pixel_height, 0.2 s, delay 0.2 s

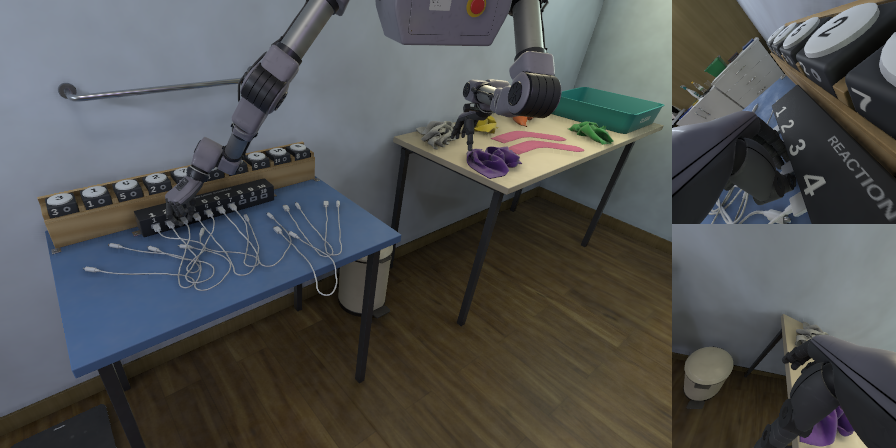R 469 490 1346, 0 100 0, -18 0 98, 96, tips 15 -12 123, 26 105 124, 5 106 125, -16 106 122, -40 102 103. L -439 657 1035, 4 100 -4, 79 -1 62, 14, tips 14 -32 124, 22 -61 125, 5 -61 126, -12 -43 56, -28 -40 51. Base. Camera 695, 2 54 84, 100 -4 0

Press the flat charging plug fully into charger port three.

R462140205 L184215052501500500506t500504500i500495500m500496500r500500500l500500500 B500500500
